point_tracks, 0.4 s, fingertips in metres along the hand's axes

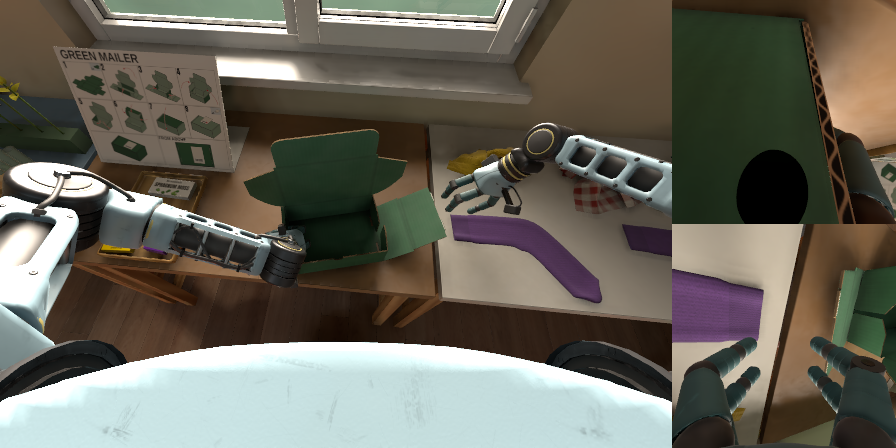R 307 -53 680, -38 42 83, -92 -6 -39, 55, tips 18 -36 131, 19 35 131, -19 35 131, -19 -35 131. L -122 33 697, -13 -16 98, -98 19 -10, 13, tips 18 14 129, 19 -15 128, -19 -11 130, -19 11 130. Base. Head 0 62. Camera 1444, 0 -47 -88
0: (501.2, 174.3, 0.581)
1: (469.5, 202.9, 0.695)
2: (447.2, 200.0, 0.666)
3 thumb: (0.018, -0.036, 0.131)
4 index: (0.019, 0.035, 0.131)
5 middle: (-0.019, 0.035, 0.131)
6 ring: (-0.019, -0.035, 0.131)
10: (284.6, 247.6, 0.580)
11: (280.5, 237.2, 0.696)
12: (293.3, 234.7, 0.699)
13 thumb: (0.018, 0.014, 0.129)
14 index: (0.019, -0.015, 0.128)
15 middle: (-0.019, -0.011, 0.130)
16 ring: (-0.019, 0.011, 0.130)
base: (0.000, 0.000, 0.000)
head: (0.002, 1.082)

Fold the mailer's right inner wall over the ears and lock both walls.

0: (496.7, 176.6, 0.595)
1: (464.5, 204.5, 0.708)
2: (443.4, 201.3, 0.676)
4 index: (0.019, 0.035, 0.130)
5 middle: (-0.019, 0.036, 0.130)
6 ring: (-0.019, -0.036, 0.131)
10: (284.8, 249.2, 0.585)
11: (280.5, 236.9, 0.700)
12: (293.0, 234.4, 0.704)
13 thumb: (0.019, 0.013, 0.128)
15 middle: (-0.019, -0.001, 0.126)
16 ring: (-0.019, 0.001, 0.125)
head: (0.000, 1.081)
